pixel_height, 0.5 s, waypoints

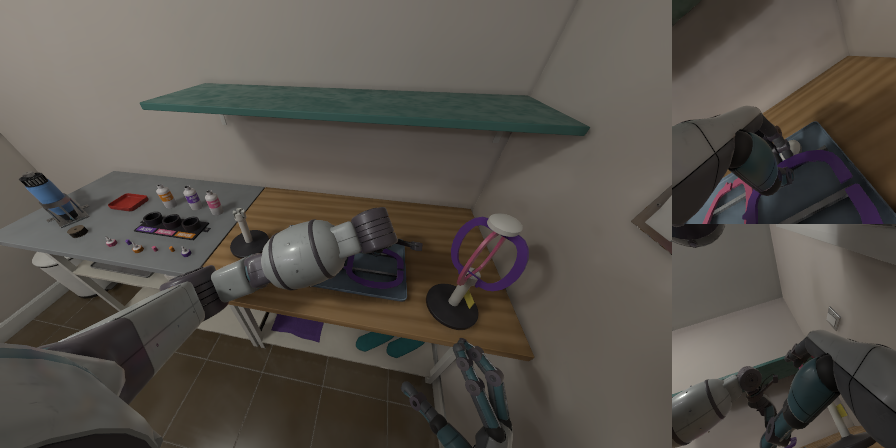R 180 472 127, -47 -8 88, 52 -83 20, 119, tips 21 -14 152, 30 130 154, 6 130 154. L 131 533 493, 3 99 13, -19 14 -97, 12, tips 22 -41 153, 34 -73 154, 9 -73 154. Base. Head 24 41. Camera 597, 0 66 75, 100 0 0

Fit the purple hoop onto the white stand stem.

R434372125t500500500i500500500m500500500 L368239092497504490488t502484495i499508497m499507497 B500500500 E500500
